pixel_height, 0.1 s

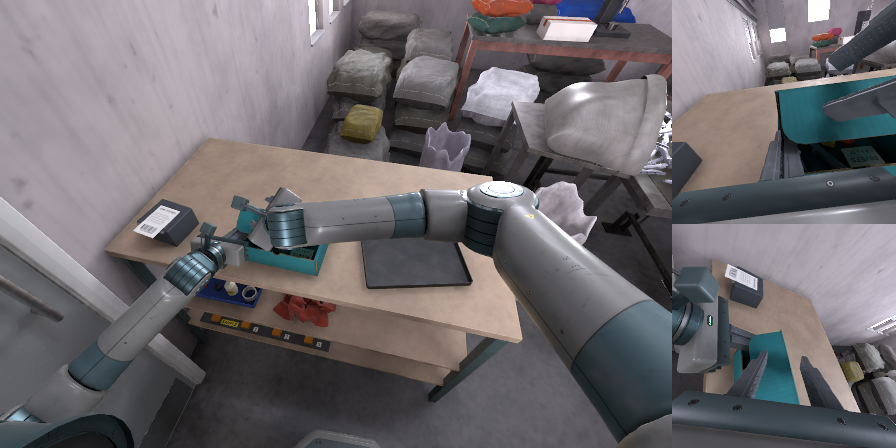R -186 543 518, -41 60 69, 52 -47 71, 60. L -252 640 555, 22 42 88, 97 -2 -23, 2. Base. Camera 738, 0 75 66, 100 0 0

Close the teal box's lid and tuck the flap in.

R262212193500501499501 L247226098499500500519 B500500500
